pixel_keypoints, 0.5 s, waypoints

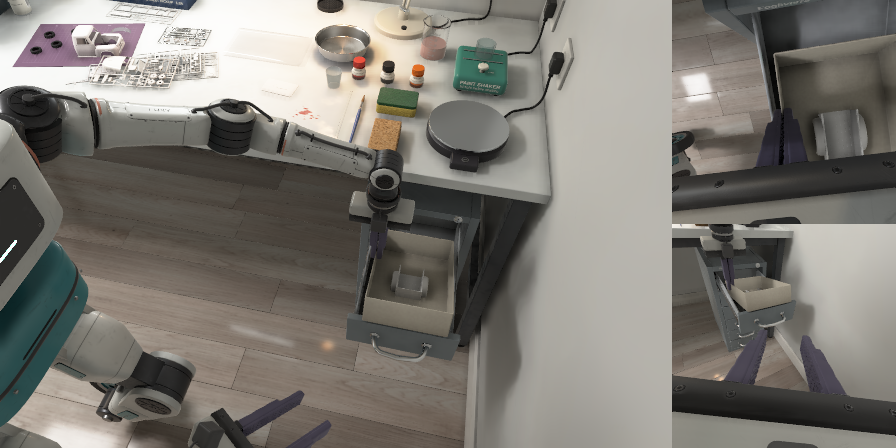R -42 286 756, 65 -15 75, 68 56 -47, 50. L 94 63 1158, -1 64 77, 98 17 -13, 2. Camera 1519, 1 -64 -76

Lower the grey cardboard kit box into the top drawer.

R409841501457758501487809501 L547482513548532513536528514
